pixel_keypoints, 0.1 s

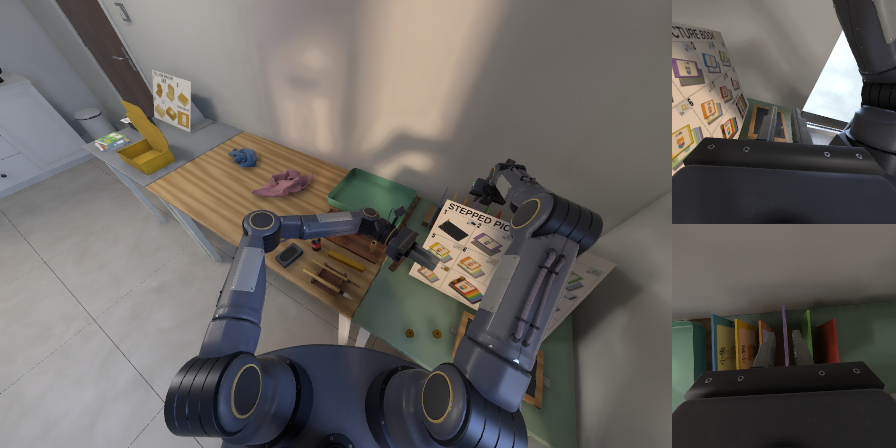R 549 -89 849, 27 22 94, 84 41 -34, 24. L 265 108 615, 76 52 -39, -62 40 -67, 20. Base. Head 4 50. Camera 1519, 0 -64 -77

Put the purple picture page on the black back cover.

R654448505636461504648468504 L558521500 B500500500
